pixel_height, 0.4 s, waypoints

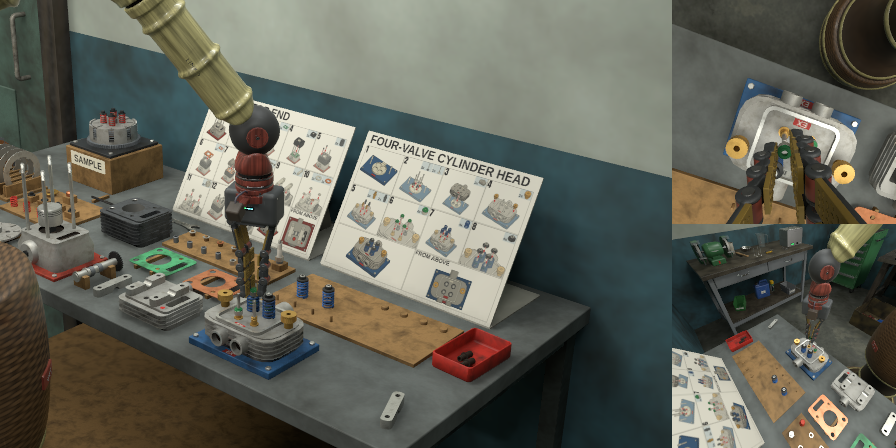R -119 789 1616, 0 100 1, -96 0 28, 12. Base. Camera 929, 1 38 92, 100 -3 0

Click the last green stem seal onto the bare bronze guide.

R254290127500500500488 B500500500
